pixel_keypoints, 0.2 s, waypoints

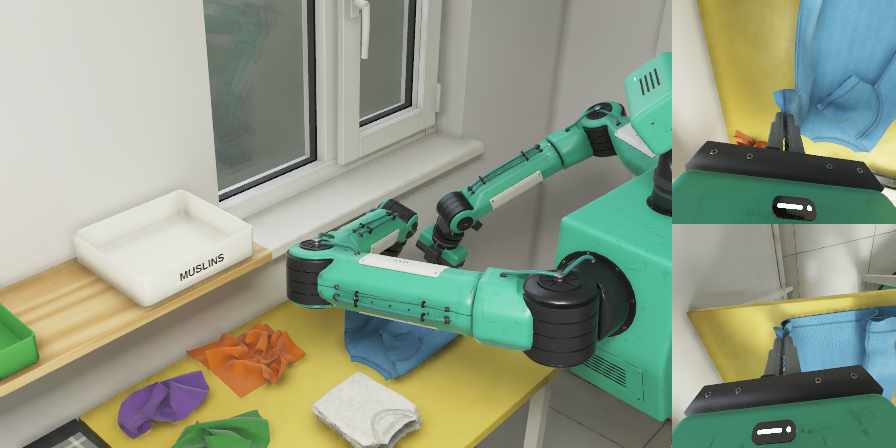R 224 128 1977, -21 75 63, 71 56 -43, 4. L 68 151 1825, -26 76 60, 61 61 -50, 4. Base. Camera 1907, 0 -87 -49

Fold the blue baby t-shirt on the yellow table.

R611526496590573498599585497 L556543492539606494533597491 B500500500
